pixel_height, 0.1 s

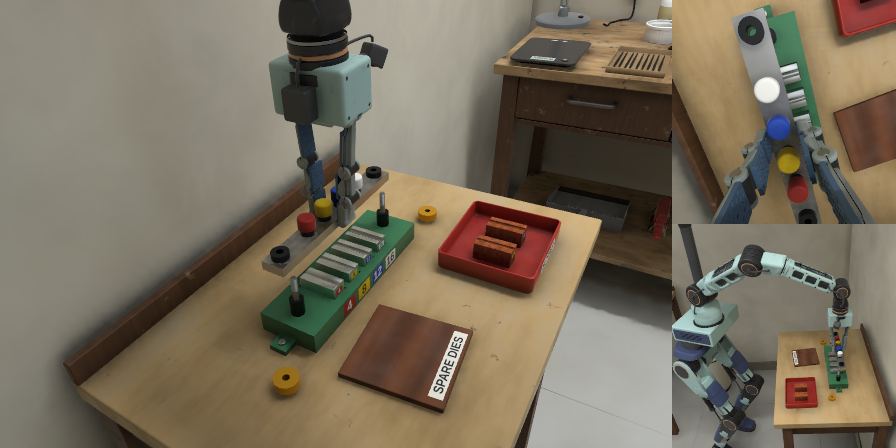R -29 344 555, 0 100 0, 84 0 -55, 30. Base. Camera 465, -4 56 83, 100 7 0

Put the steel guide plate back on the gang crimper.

R338205119500500500471 B500500500
